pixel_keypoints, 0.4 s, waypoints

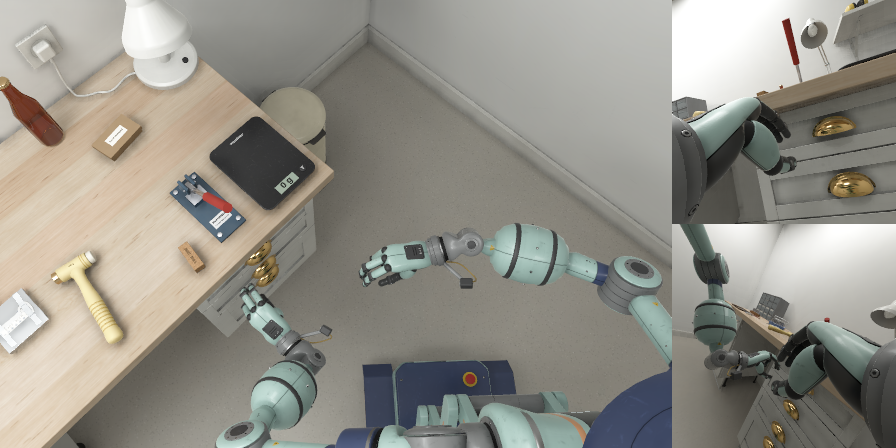R 86 125 1172, -57 49 65, -81 -20 -56, 32, tips 15 23 124, 24 70 125, 6 70 126, -10 40 66. L -196 172 1309, -43 -46 77, 58 51 63, 32, tips 15 -24 124, 24 -70 126, 6 -71 126, -10 -40 66. Camera 2031, 1 -37 -93

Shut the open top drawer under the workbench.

done
